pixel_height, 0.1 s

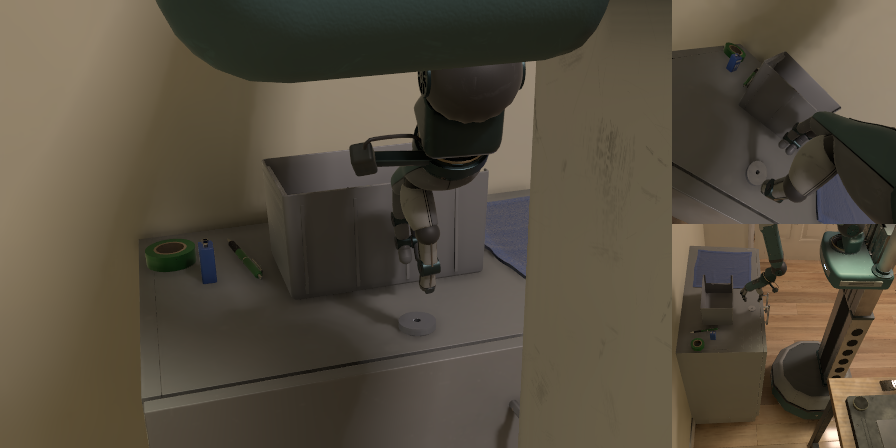R 68 311 692, 1 100 0, -14 0 99, 52, tips 15 14 124, 21 80 125, 4 80 125. Camera 382, -2 36 93, 100 5 0

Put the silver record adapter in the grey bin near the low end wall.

R418270065500500500500t500500500i500500500
